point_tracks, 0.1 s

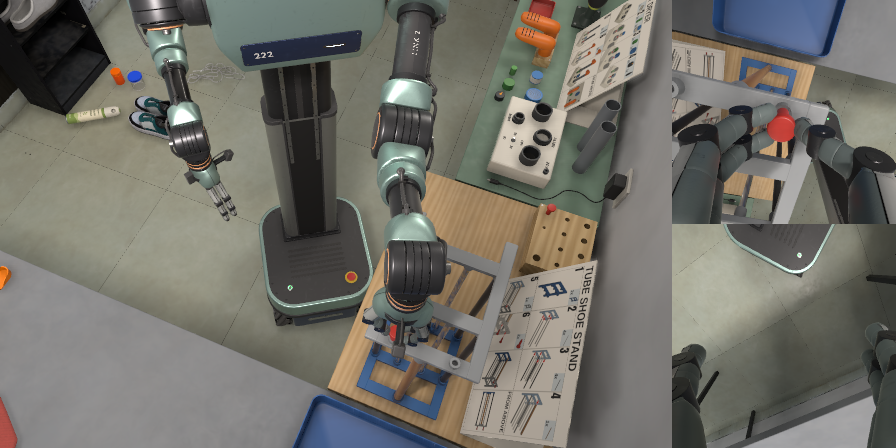R -319 -76 1350, 1 48 88, 64 67 -37, 126, tips 0 -75 146, 12 74 147, -12 74 147. L 99 179 864, -1 53 85, -98 -19 11, 13, tips 0 15 144, 12 -14 146, -12 -15 146. Base. Camera 1334, 0 -48 -88
0: (201.7, 167.7, 1.244)
1: (197.4, 176.1, 1.377)
2: (228.4, 212.6, 1.323)
3: (0.000, -0.075, 0.146)
4: (0.012, 0.074, 0.147)
5: (-0.012, 0.074, 0.147)
10: (402.7, 301.7, 0.762)
11: (384.4, 328.3, 0.866)
12: (403.8, 332.4, 0.862)
13: (0.000, 0.015, 0.144)
14: (0.012, -0.014, 0.146)
15: (-0.012, -0.015, 0.146)
base: (0.000, 0.000, 0.000)

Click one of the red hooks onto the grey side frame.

0: (201.8, 168.1, 1.244)
1: (197.4, 176.4, 1.376)
2: (228.5, 212.9, 1.322)
10: (402.1, 305.1, 0.772)
11: (387.7, 331.2, 0.875)
12: (399.4, 333.7, 0.873)
13: (0.000, -0.004, 0.135)
14: (0.012, 0.002, 0.140)
15: (-0.012, 0.000, 0.140)
